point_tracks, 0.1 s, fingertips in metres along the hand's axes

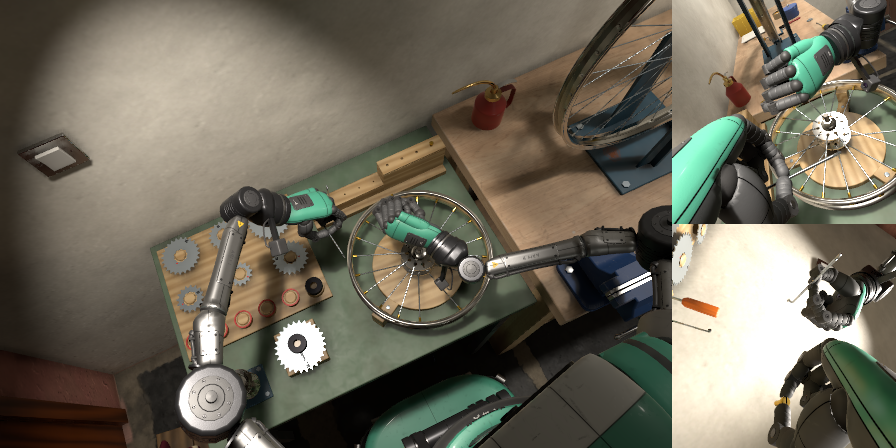R 118 -58 1034, -17 -83 53, -98 7 -21, 0, tips 17 35 106, 19 55 108, 6 44 65, -10 42 57, -22 41 52. L -12 19 1018, 30 50 81, -84 54 -2, 0, tips 18 -38 106, 19 -51 108, 7 -45 65, -10 -43 57, -22 -42 52. Base. Camera 1181, -11 -39 -91
0: (406.0, 244.1, 0.970)
1: (396.3, 194.7, 1.036)
2: (387.1, 195.2, 1.032)
3 thumb: (0.017, 0.035, 0.106)
4 index: (0.019, 0.055, 0.108)
5 middle: (0.006, 0.044, 0.065)
6 ring: (-0.010, 0.042, 0.057)
7 little: (-0.022, 0.041, 0.052)
10: (309.1, 200.9, 0.920)
11: (325.2, 234.8, 1.017)
12: (333.4, 229.5, 1.018)
13 thumb: (0.018, -0.038, 0.106)
14 index: (0.019, -0.051, 0.108)
15 middle: (0.007, -0.045, 0.065)
16 ring: (-0.010, -0.043, 0.057)
17 little: (-0.022, -0.042, 0.052)
base: (0.000, 0.000, 0.000)

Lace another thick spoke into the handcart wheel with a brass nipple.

0: (407.2, 270.5, 0.958)
1: (387.7, 215.9, 1.006)
2: (378.6, 218.8, 1.002)
3 thumb: (0.018, 0.039, 0.105)
4 index: (0.020, 0.052, 0.106)
6 ring: (-0.011, 0.042, 0.057)
7 little: (-0.021, 0.040, 0.052)
10: (309.1, 201.0, 0.920)
11: (325.2, 234.9, 1.018)
12: (333.4, 229.6, 1.018)
13 thumb: (0.018, -0.042, 0.104)
14 index: (0.019, -0.049, 0.106)
17 little: (-0.021, -0.041, 0.052)
